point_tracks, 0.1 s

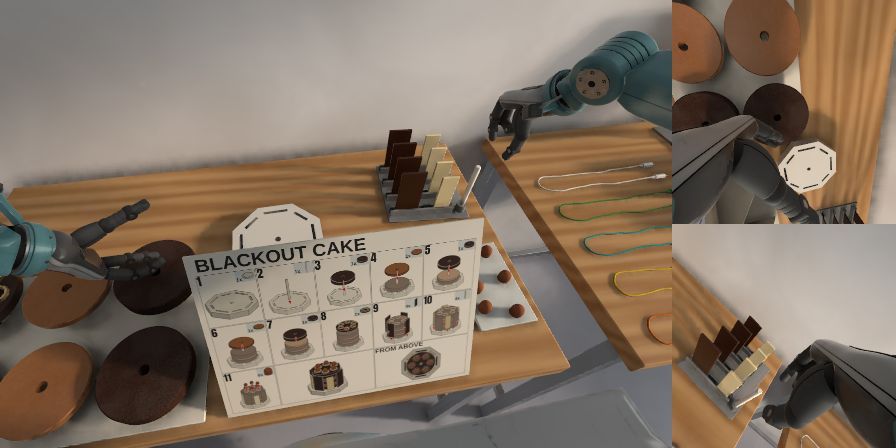R 314 -154 633, 0 62 79, -18 -77 61, 25, tips 15 18 124, 15 73 125, 6 44 75. L -305 17 538, 68 -37 63, 19 -74 -64, 96, tips 15 12 123, 21 -106 124, 4 -106 125. Base. Head -10 52. Camera 1485, 0 -61 -79
0: (528.2, 82.8, 0.539)
1: (505.0, 150.0, 0.620)
2: (493.8, 135.2, 0.647)
3: (0.015, 0.018, 0.124)
4: (0.015, 0.073, 0.125)
5: (0.006, 0.044, 0.075)
10: (57.2, 267.2, 0.461)
11: (140.2, 205.9, 0.500)
12: (152.5, 257.8, 0.575)
13: (0.015, 0.012, 0.123)
14: (0.021, -0.106, 0.124)
15: (0.004, -0.106, 0.125)
base: (0.000, 0.000, 0.000)
head: (-0.176, 0.909)

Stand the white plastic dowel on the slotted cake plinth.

0: (524.4, 85.0, 0.548)
1: (501.5, 150.2, 0.630)
2: (491.5, 136.8, 0.655)
3: (0.015, 0.019, 0.124)
4: (0.015, 0.070, 0.125)
5: (0.006, 0.043, 0.075)
10: (57.2, 267.1, 0.461)
11: (140.1, 205.8, 0.500)
12: (152.5, 257.7, 0.575)
